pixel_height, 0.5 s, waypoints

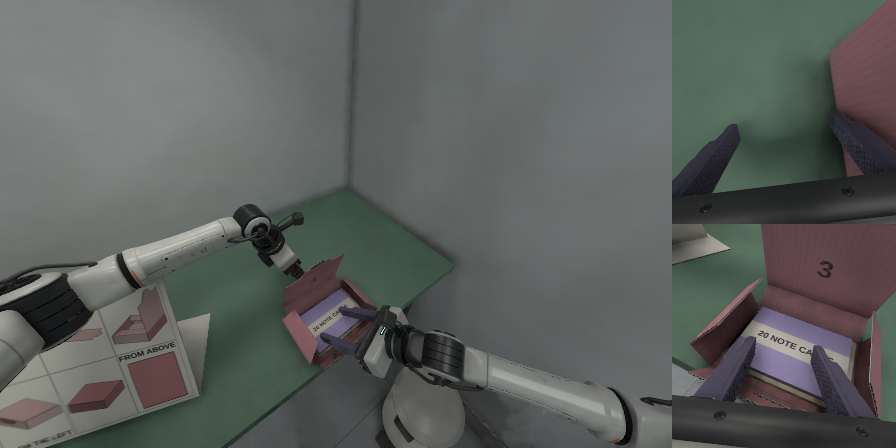R -1 550 267, -69 55 47, 56 0 83, 70. L -112 539 423, 24 94 25, 63 5 -78, 114. Base. Head 0 40. Camera 583, 0 64 77, 100 0 0

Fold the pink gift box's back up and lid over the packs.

R336325023498501498500 L304275051499501499501 B500500500
